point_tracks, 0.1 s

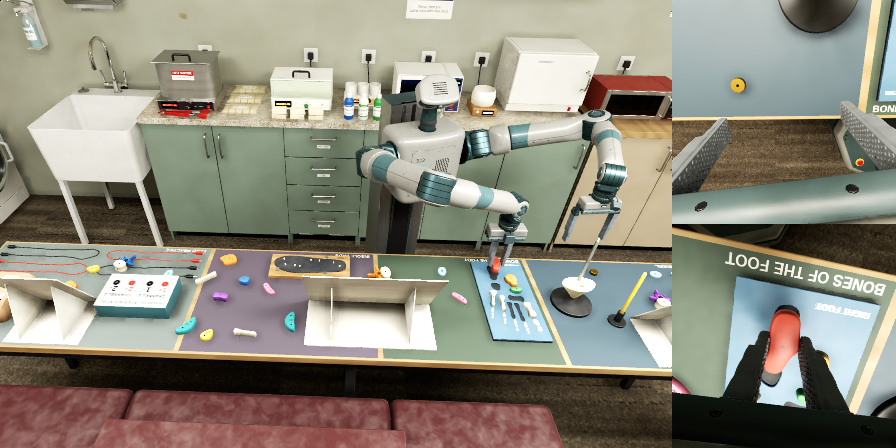R 590 140 1656, -2 79 61, 100 1 2, 34. L 893 46 1620, -2 79 61, -99 5 -9, 128. Base. Camera 1178, 2 -79 -61
0: (503.4, 235.8, 1.583)
1: (488.1, 261.1, 1.655)
2: (502.7, 261.1, 1.656)
10: (595.3, 208.6, 1.547)
11: (563.6, 236.8, 1.613)
12: (602.4, 234.7, 1.626)
base: (0.000, 0.000, 0.000)

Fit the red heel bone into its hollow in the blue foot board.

0: (502.9, 239.1, 1.590)
1: (492.2, 264.2, 1.663)
2: (497.6, 264.2, 1.663)
10: (595.3, 208.7, 1.547)
11: (563.6, 236.8, 1.613)
12: (602.4, 234.7, 1.627)
